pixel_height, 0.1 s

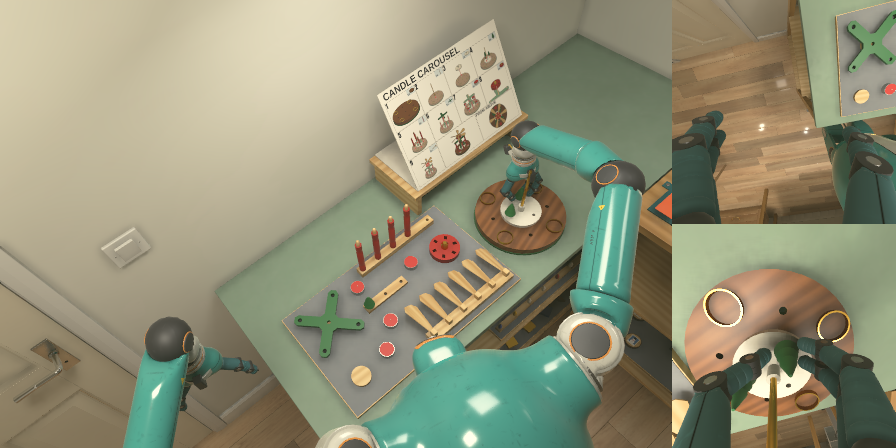R 347 1217 892, 7 100 0, 91 -6 40, 28, tips 0 -23 146, 12 23 147, -12 23 147. L -373 972 312, -1 100 0, 92 1 38, 126, tips 0 75 145, 12 -74 147, -12 -74 147. Base. Camera 1286, -12 82 56, 99 14 0

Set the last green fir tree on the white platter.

R519187091500500500502t500498500i500501500m500500500 L216383314 B500500500
